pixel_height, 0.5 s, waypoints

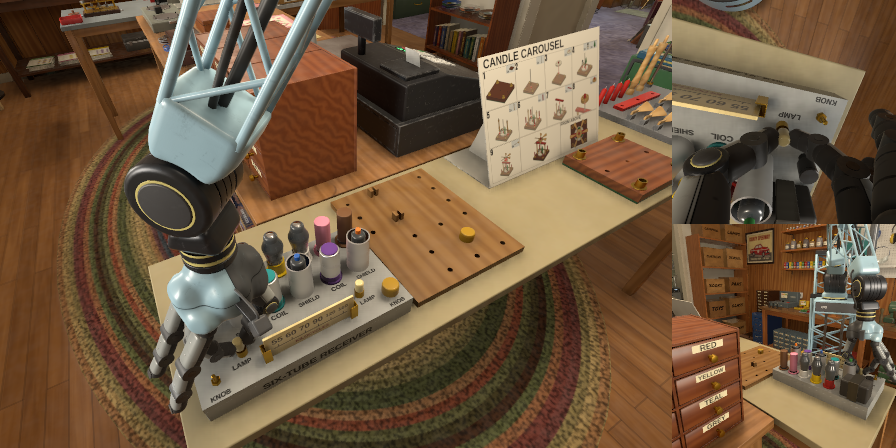R -160 475 272, -5 100 -3, -77 -6 -64, 7, tips 0 -16 174, 30 100 175, 0 14 177, -30 104 173. Camera 560, -2 68 73, 100 3 0

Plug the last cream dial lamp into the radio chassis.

R238343073500500500493t500533481i500500500m500450464r500503498
